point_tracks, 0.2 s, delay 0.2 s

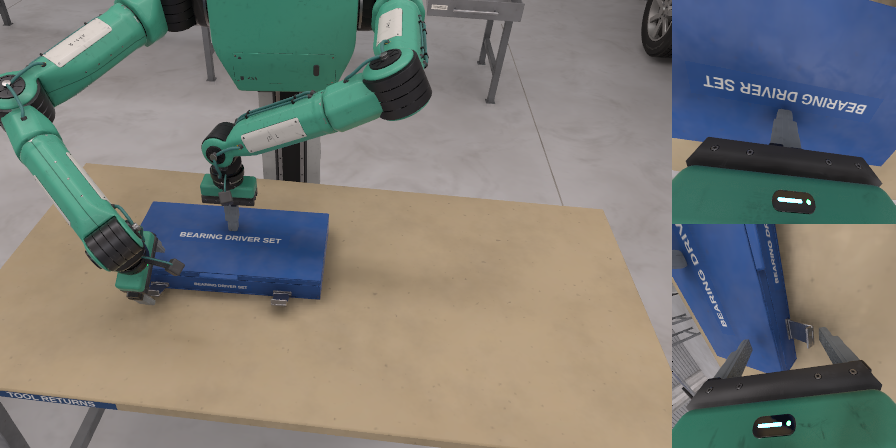R -372 103 1123, 1 33 94, -8 94 -33, 100. L -229 1 1230, -3 76 65, -100 -6 2, 0. Base. Camera 876, 3 -76 -65
0: (131.7, 257.6, 1.010)
1: (158.1, 245.6, 1.143)
2: (147.1, 302.7, 1.103)
10: (227.3, 179.7, 1.152)
11: (227.9, 223.1, 1.230)
12: (236.8, 223.6, 1.230)
base: (0.000, 0.000, 0.000)

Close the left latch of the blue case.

0: (134.5, 240.3, 1.016)
1: (160.5, 230.5, 1.149)
2: (149.6, 286.7, 1.109)
10: (227.7, 183.5, 1.159)
11: (228.3, 226.5, 1.237)
12: (237.1, 227.0, 1.236)
